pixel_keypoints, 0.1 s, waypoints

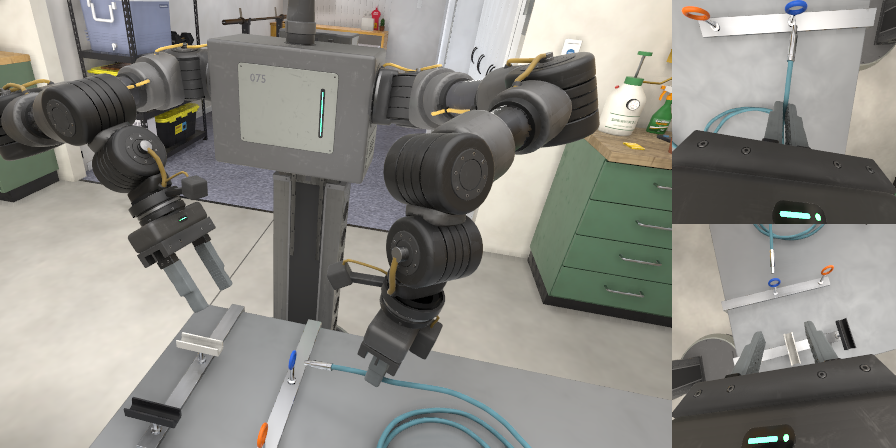R -177 95 586, 47 87 15, -26 31 -92, 56. L 53 191 537, -22 80 56, 48 -41 78, 6. Camera 514, 7 -87 -48

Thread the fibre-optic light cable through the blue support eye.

R330489500389580501360618501 L562624499539713493532728502
